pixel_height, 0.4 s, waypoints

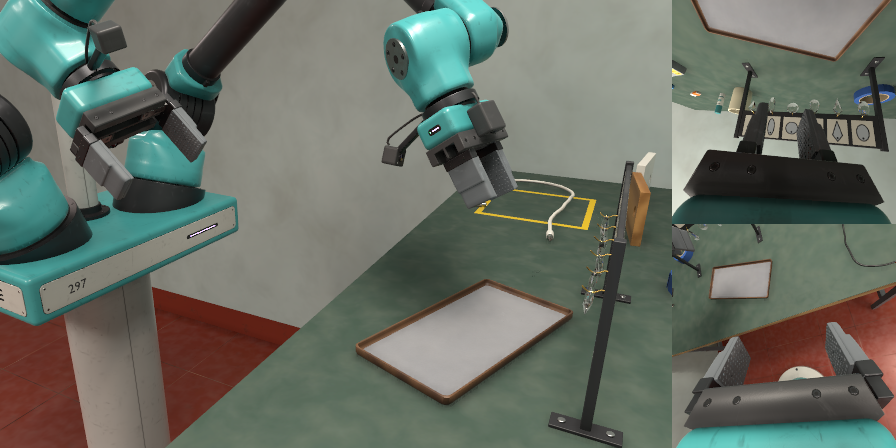R -193 143 596, 66 69 -28, -54 19 -82, 94. L 183 188 643, 40 82 -40, 71 -1 70, 38. Camera 377, 0 34 94, 100 0 0

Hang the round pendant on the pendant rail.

R157161234 L486186192499501501500
